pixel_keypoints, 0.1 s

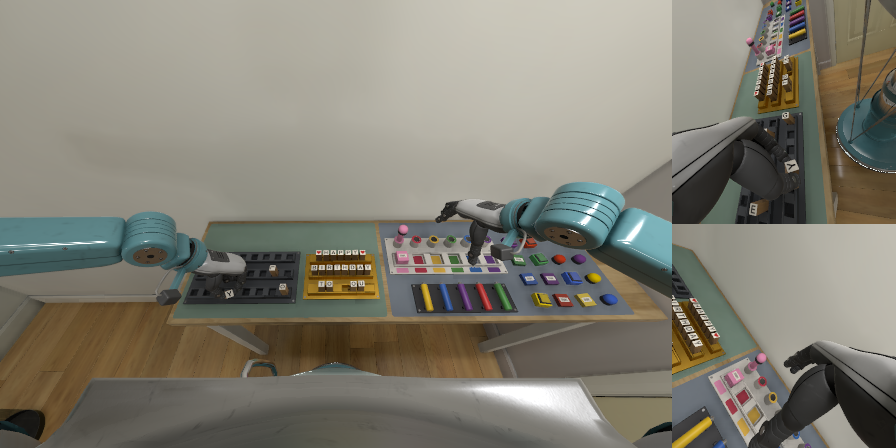R 272 31 508, 1 60 80, -29 -76 58, 96, tips 15 -12 123, 21 106 124, 4 106 125. L -251 159 529, -23 78 59, -76 24 -61, 4, tips 16 -32 124, 17 -57 125, 6 -45 62. Base. Head 0 53. Camera 624, 0 -61 -80

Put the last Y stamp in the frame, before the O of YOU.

R645465500 L389537521391595514399592503t502484495i502515494m500500500
